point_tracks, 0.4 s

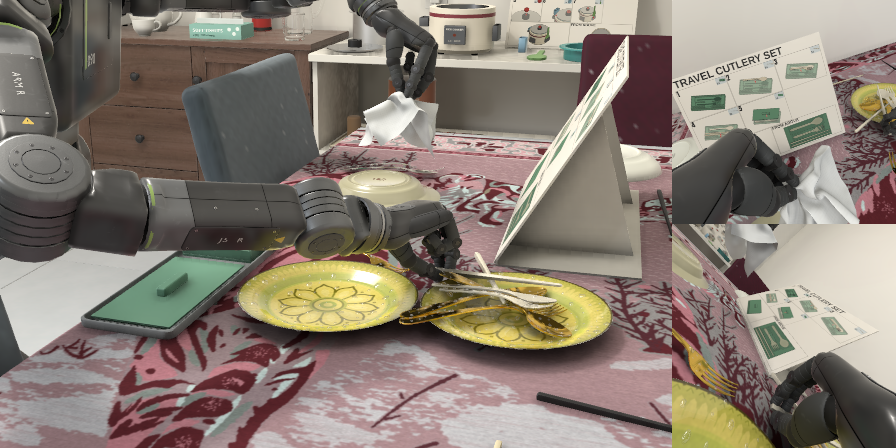R 133 56 1143, 52 70 48, 58 -71 40, 1, tips 15 38 124, 24 54 125, 7 55 125, -9 40 59, -21 40 53. L 111 -203 1386, -9 100 -5, -97 -7 24, 0, tips 14 -40 125, 24 -49 125, 3 -47 126, -10 -43 56, -22 -42 51. Base. Camera 1197, -1 -95 -32
0: (393.2, 199.5, 1.085)
1: (434.5, 272.9, 1.139)
2: (443.5, 260.8, 1.148)
3: (0.015, 0.038, 0.124)
4: (0.024, 0.054, 0.125)
5: (0.007, 0.055, 0.125)
6: (-0.009, 0.040, 0.059)
7: (-0.021, 0.040, 0.053)
10: (412.7, 15.8, 1.392)
11: (400.0, 91.8, 1.389)
12: (412.7, 92.3, 1.384)
13: (0.014, -0.040, 0.125)
14: (0.024, -0.049, 0.125)
15: (0.003, -0.047, 0.126)
16: (-0.010, -0.043, 0.056)
17: (-0.022, -0.042, 0.051)
base: (0.000, 0.000, 0.000)

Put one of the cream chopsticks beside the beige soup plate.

0: (393.5, 175.8, 1.075)
1: (435.5, 250.6, 1.129)
2: (444.0, 239.3, 1.137)
3: (0.017, 0.054, 0.118)
4: (0.022, 0.046, 0.122)
5: (0.006, 0.049, 0.122)
6: (-0.010, 0.042, 0.057)
7: (-0.021, 0.041, 0.051)
10: (412.8, 15.8, 1.392)
11: (400.0, 91.8, 1.389)
12: (412.8, 92.3, 1.384)
13: (0.017, -0.060, 0.117)
14: (0.021, -0.041, 0.122)
15: (0.005, -0.039, 0.121)
16: (-0.010, -0.042, 0.056)
17: (-0.021, -0.042, 0.050)
